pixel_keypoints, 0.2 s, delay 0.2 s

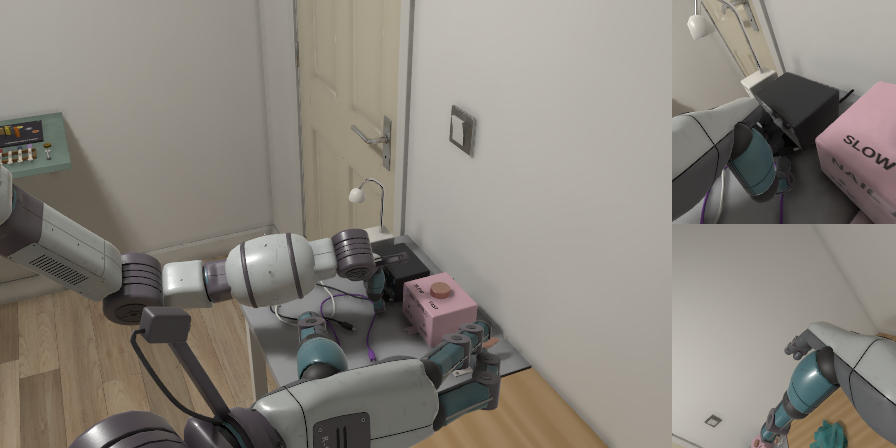R 47 94 584, 21 -26 94, 98 8 -20, 119, tips 21 -14 152, 30 130 154, 6 130 155. L 101 182 1627, 23 83 50, 4 51 -86, 8, tips 24 -37 133, 26 -78 136, 9 -54 93. Base. Camera 994, -1 -86 -51

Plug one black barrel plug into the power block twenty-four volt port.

R531774501t500500500 L531554502542620504541611500t500495500i500505500m500500500 B500500500
